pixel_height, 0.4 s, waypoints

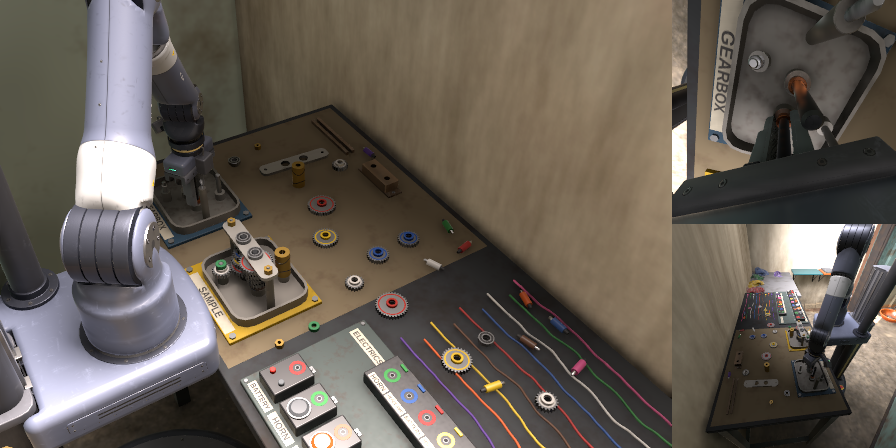R -280 898 1091, 0 100 0, 39 0 92, 19. Base. Camera 939, 1 67 75, 100 -1 0

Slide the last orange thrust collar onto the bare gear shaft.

R195196038501499500515 B501500500
